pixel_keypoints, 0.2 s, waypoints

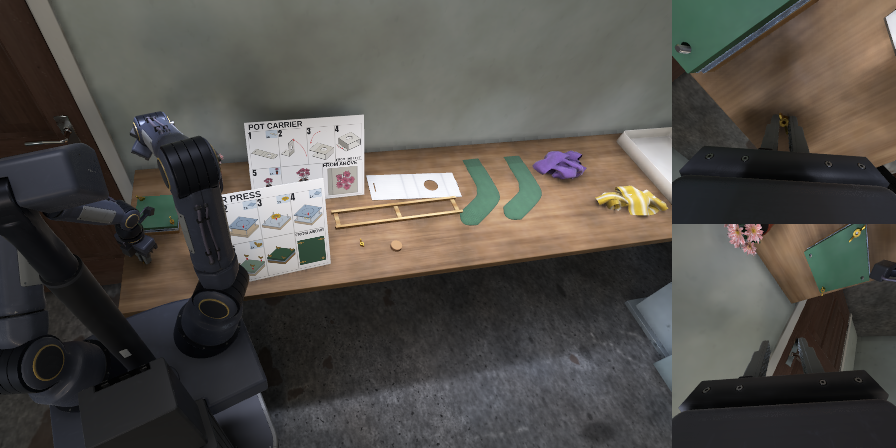R -538 -231 1162, -47 -2 88, -37 91 -18, 40. L -612 110 1305, -9 61 79, 90 38 -19, 12. Base. Camera 1172, 9 -60 -79

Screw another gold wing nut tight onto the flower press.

R315367500 L298517499313552500307548499 B500500500
